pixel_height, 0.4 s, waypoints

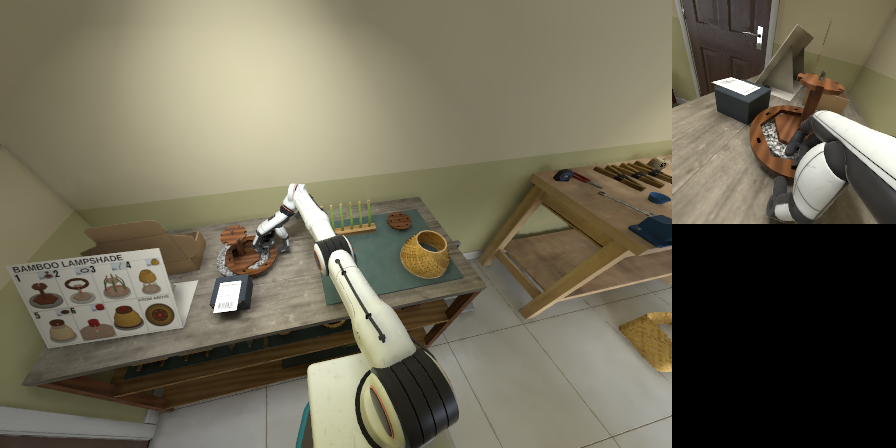R -281 806 615, 2 92 -39, -97 -8 -24, 24, tips 24 35 155, 24 98 156, 9 62 106, -14 57 94, -30 56 84. Base. Camera 822, 0 71 71, 100 0 0

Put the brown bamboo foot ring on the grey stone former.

R272253016500500500492t500506500i500494500m500499499r500500500l500500500 B500500500
